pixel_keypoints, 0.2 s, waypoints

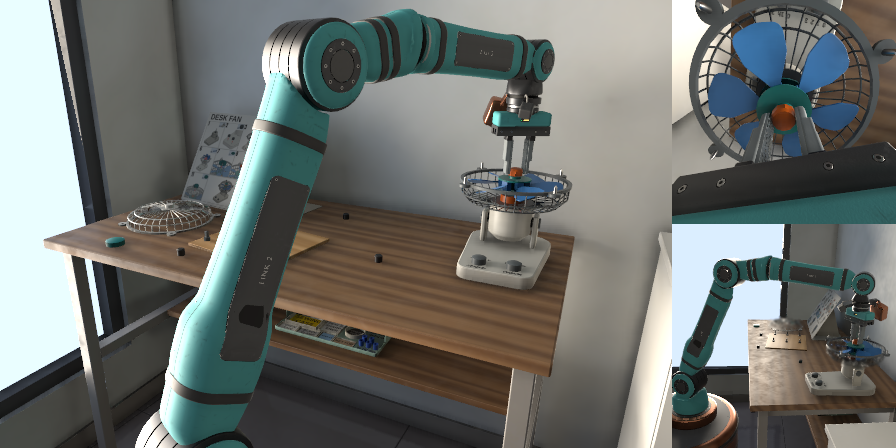R 396 -123 1108, 0 95 32, -100 -1 3, 28. Base. Camera 441, 0 -95 -32

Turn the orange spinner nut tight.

R684332500682416495673415505 B500500500
